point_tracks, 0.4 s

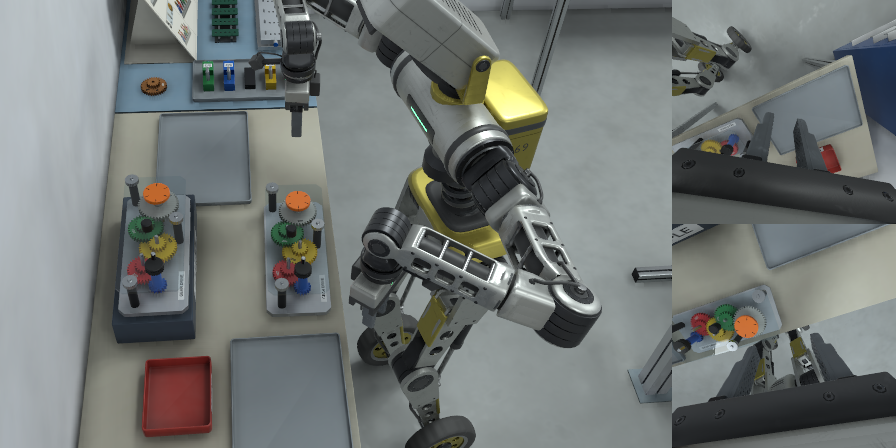R -82 -219 1714, -5 65 76, -1 -76 65, 64. L 65 150 1380, -5 65 75, -54 62 -57, 26. Base. Camera 2261, 5 -65 -76
0: (296.8, 73.1, 1.623)
1: (295.5, 132.0, 1.687)
2: (296.5, 105.0, 1.741)
10: (380.1, 268.3, 1.289)
11: (366.4, 321.3, 1.366)
12: (380.4, 302.7, 1.393)
base: (0.000, 0.000, 0.000)

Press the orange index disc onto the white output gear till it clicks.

done
